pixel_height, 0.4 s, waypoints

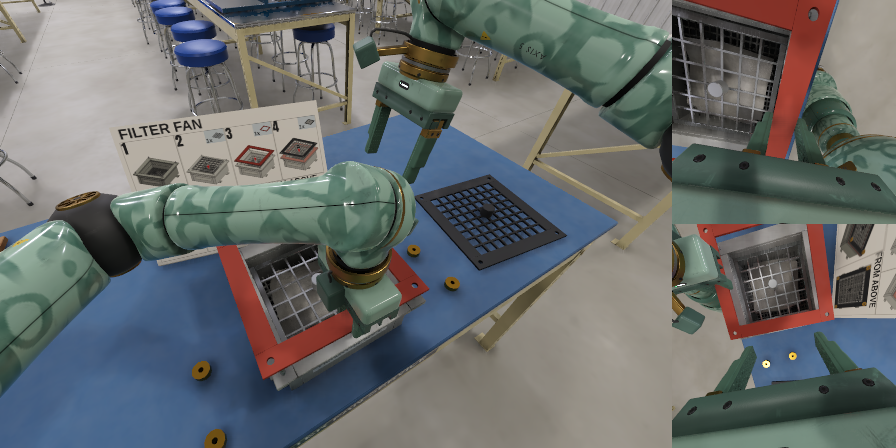R 82 256 382, -22 97 -13, -50 0 87, 82. L 22 393 196, -1 100 -1, 49 0 -87, 32. Base. Head 0 46. Camera 552, 0 72 69, 100 0 0

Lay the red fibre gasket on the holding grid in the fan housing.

R388159295 L353319148501500499469 B500500500
